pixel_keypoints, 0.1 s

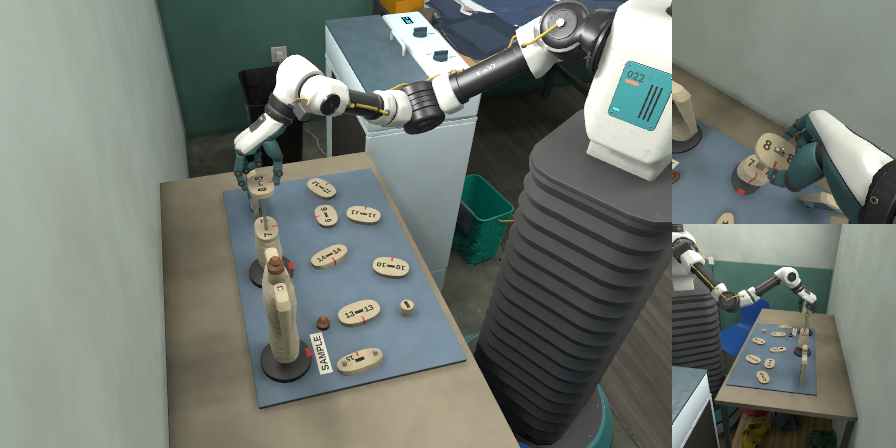R -155 -86 1123, 5 84 55, -96 19 -20, 31, tips 16 15 124, 15 77 126, 6 45 62, -10 43 56, -22 42 51. Base. Camera 979, 0 -73 -68

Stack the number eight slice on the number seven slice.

R415351515432435501415439503t500515498i501484497m500500500r500499500l501499500 B500500500
